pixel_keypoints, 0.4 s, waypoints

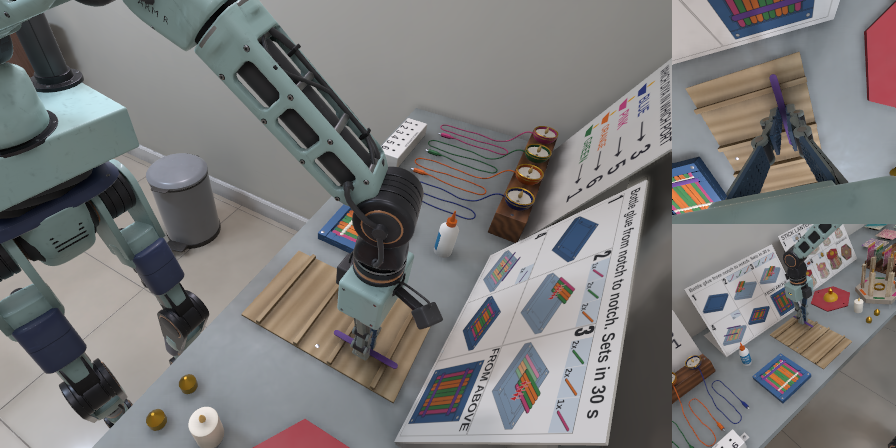R 45 184 626, -4 72 69, -53 57 -63, 9. Base. Camera 606, 3 -72 -69

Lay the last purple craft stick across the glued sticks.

R532534579526598567524617570 B500500500
